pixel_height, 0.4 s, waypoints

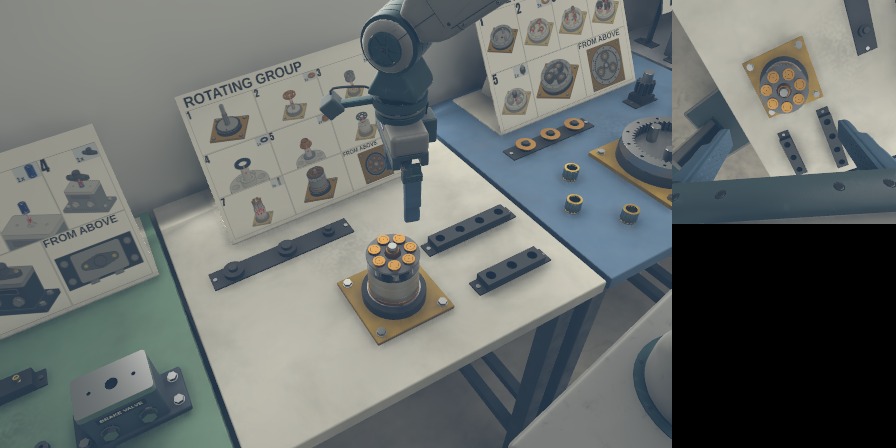R 47 495 583, 0 100 -1, -14 1 99, 110. Camera 746, -7 69 72, 100 10 0

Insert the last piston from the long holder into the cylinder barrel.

done
